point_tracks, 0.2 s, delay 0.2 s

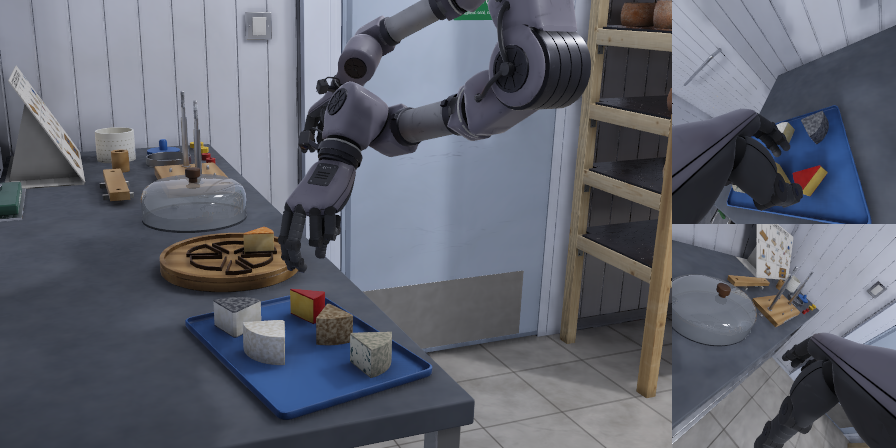R -26 -151 1608, 0 96 29, -56 -24 79, 96, tips 15 -12 123, 26 105 124, 5 106 125, -16 106 122, -40 102 103. L -40 45 1113, 0 96 28, 52 -24 82, 47, tips 15 -16 125, 23 -78 126, 5 -78 125, -11 -40 66, -27 -38 60. Base. Camera 466, 0 -96 -29
0: (322.5, 92.5, 1.574)
1: (338.4, 155.1, 1.562)
2: (307.8, 146.0, 1.654)
3: (0.015, -0.012, 0.123)
4: (0.026, 0.105, 0.124)
5: (0.005, 0.106, 0.125)
6: (-0.016, 0.106, 0.122)
7: (-0.040, 0.102, 0.103)
10: (306.8, 173.3, 1.079)
11: (319.8, 248.2, 1.141)
12: (294.3, 261.0, 1.085)
13: (0.015, -0.016, 0.125)
14: (0.023, -0.078, 0.126)
15: (0.005, -0.078, 0.125)
16: (-0.011, -0.040, 0.066)
17: (-0.027, -0.038, 0.060)
base: (0.000, 0.000, 0.000)

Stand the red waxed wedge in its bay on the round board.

10: (307.6, 193.4, 1.087)
11: (320.3, 266.7, 1.149)
12: (295.4, 280.4, 1.093)
13: (0.015, -0.015, 0.125)
